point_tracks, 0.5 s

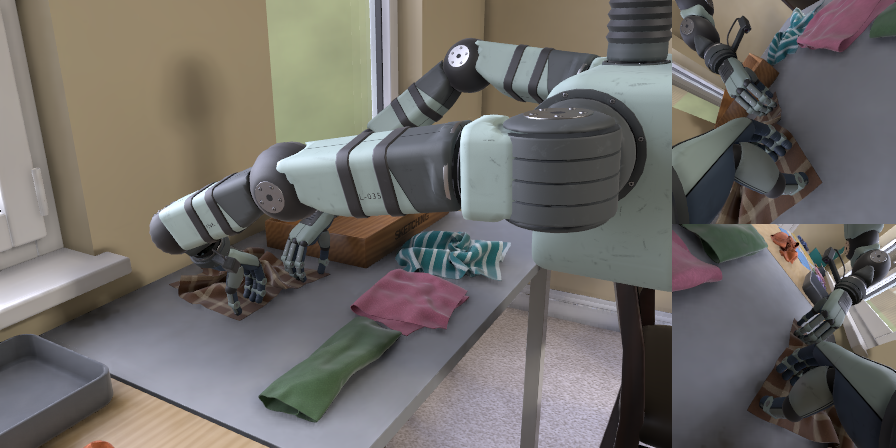R -46 89 1173, 0 95 32, -72 22 -66, 34, tips 13 16 104, 18 63 105, 4 63 105, -10 64 103. L -149 132 1066, 7 93 35, -55 33 -77, 34, tips 13 -16 104, 18 -63 105, 3 -63 105, -10 -64 102. Base. Camera 1223, -4 -94 -33
0: (309.3, 209.2, 1.136)
1: (321.1, 267.0, 1.191)
2: (299.3, 275.0, 1.156)
3: (0.013, 0.016, 0.104)
4: (0.018, 0.063, 0.105)
5: (0.004, 0.063, 0.105)
6: (-0.010, 0.064, 0.103)
10: (237.6, 235.6, 1.024)
11: (235.6, 308.5, 1.045)
12: (256.7, 294.8, 1.087)
13: (0.013, -0.016, 0.104)
14: (0.018, -0.063, 0.105)
15: (0.003, -0.063, 0.105)
16: (-0.010, -0.064, 0.102)
base: (0.000, 0.000, 0.000)

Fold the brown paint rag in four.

0: (309.7, 213.1, 1.138)
1: (321.6, 270.7, 1.194)
2: (299.4, 278.9, 1.157)
6: (-0.010, 0.064, 0.102)
10: (238.7, 238.9, 1.025)
11: (236.6, 311.6, 1.047)
12: (257.7, 297.8, 1.088)
14: (0.018, -0.062, 0.105)
15: (0.003, -0.064, 0.105)
